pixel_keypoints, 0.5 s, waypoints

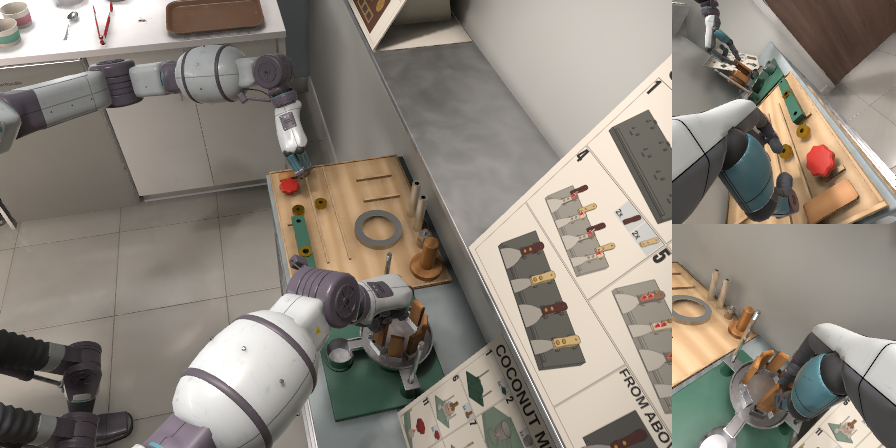R 86 181 975, 6 62 78, 88 -40 25, 0, tips 21 46 153, 25 71 155, 9 55 78. L -89 -147 1367, 24 61 75, -25 -71 66, 19, tips 24 -31 133, 25 -85 136, 8 -54 93. Base. Camera 1027, 2 -65 -76

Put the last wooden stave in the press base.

R546594500539648500551639501t501511497i501491497m500500500 L458361550463404548467420545t500501500m500500499 B500500500
